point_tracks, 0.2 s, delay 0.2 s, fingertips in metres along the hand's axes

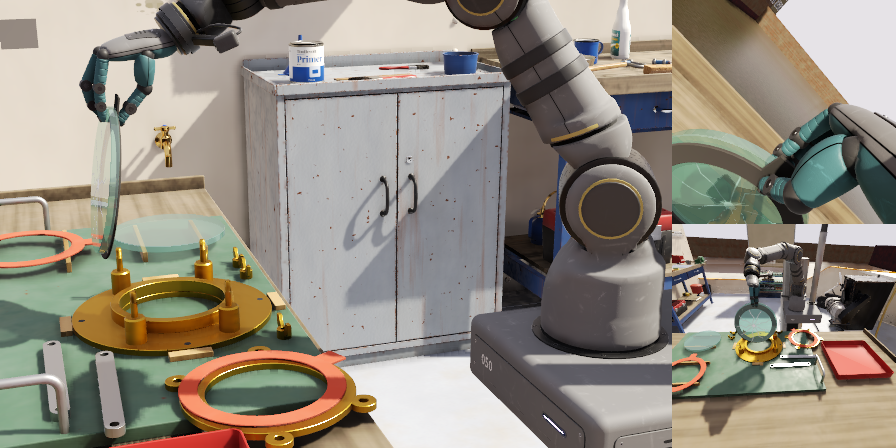R -268 -130 1132, -32 93 17, -90 -24 -37, 8, tips 13 24 103, 17 44 105, 5 45 103. Base. Camera 476, -1 -96 -29
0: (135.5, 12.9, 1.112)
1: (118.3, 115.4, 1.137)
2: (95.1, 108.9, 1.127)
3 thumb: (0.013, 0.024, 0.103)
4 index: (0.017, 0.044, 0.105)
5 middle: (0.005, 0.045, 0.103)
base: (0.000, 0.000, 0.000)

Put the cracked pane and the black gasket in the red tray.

0: (134.2, 17.0, 1.029)
1: (110.0, 126.8, 1.047)
2: (92.2, 121.6, 1.037)
3 thumb: (0.018, 0.050, 0.092)
4 index: (0.016, 0.024, 0.094)
5 middle: (0.004, 0.039, 0.100)
